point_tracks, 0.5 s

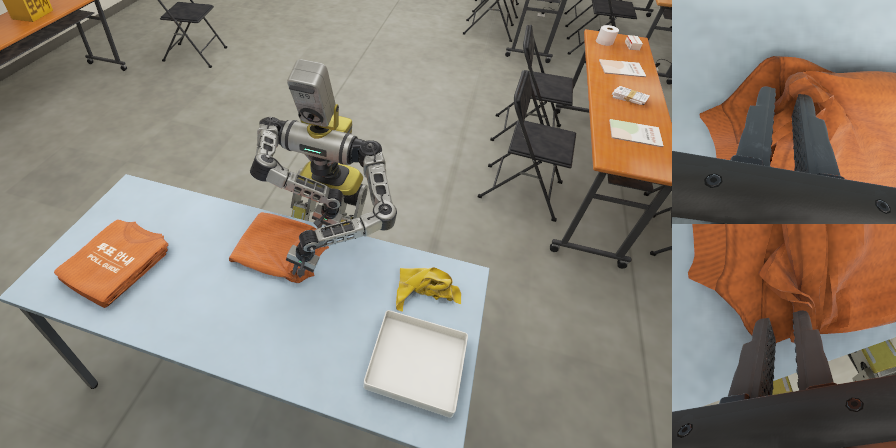R -58 30 1899, -25 61 75, -91 -41 3, 16. L -146 186 1749, -25 61 75, -91 -41 3, 15. Base. Camera 1430, 1 -69 -72
0: (327.7, 212.2, 1.809)
1: (324.9, 232.1, 1.899)
2: (317.1, 228.6, 1.900)
10: (303.1, 254.0, 1.658)
11: (292.8, 269.7, 1.749)
12: (301.1, 273.5, 1.748)
base: (0.000, 0.000, 0.000)

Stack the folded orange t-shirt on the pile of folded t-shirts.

0: (328.0, 210.7, 1.803)
1: (331.2, 232.4, 1.886)
2: (322.2, 229.7, 1.894)
10: (305.0, 253.3, 1.651)
11: (299.1, 271.3, 1.742)
12: (308.4, 274.5, 1.736)
